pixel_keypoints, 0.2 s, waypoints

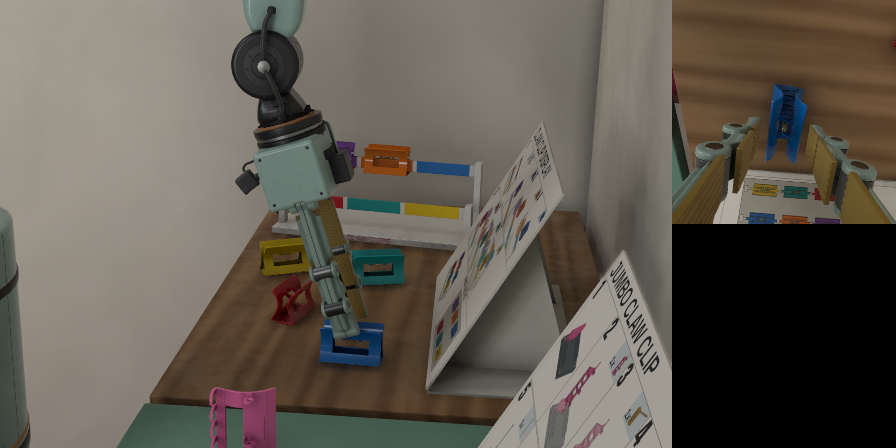R 14 113 1469, 29 93 22, 18 -28 94, 52. Camera 1386, 1 -96 -29

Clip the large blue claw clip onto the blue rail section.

R483500500507636509512619491
